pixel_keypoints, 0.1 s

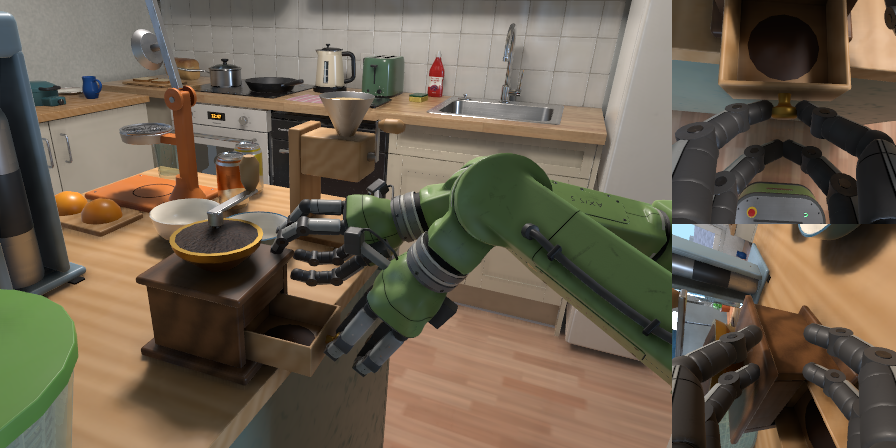R -57 37 660, -91 28 31, 42 68 60, 32, tips 18 -24 146, 18 24 146, -18 24 146, -18 -29 147. L 19 147 580, -51 67 55, 37 -41 84, 15, tips 19 15 146, 18 -16 146, -18 -5 145, -18 4 145. Camera 393, 2 -92 -39

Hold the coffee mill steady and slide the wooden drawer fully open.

R541510504445524496474575518t500486500i500514500m500514500r500526488 L572594502517675493510693511t500501500i500499500m500499500r500501500
